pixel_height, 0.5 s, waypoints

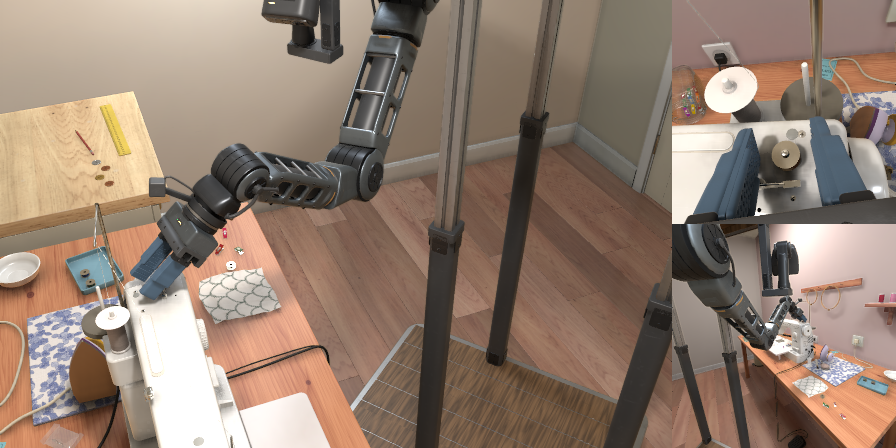R -305 746 865, -67 63 -38, -48 1 87, 40. Camera 1090, -1 60 80, 100 2 0

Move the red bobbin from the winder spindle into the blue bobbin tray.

R146280344500500500460
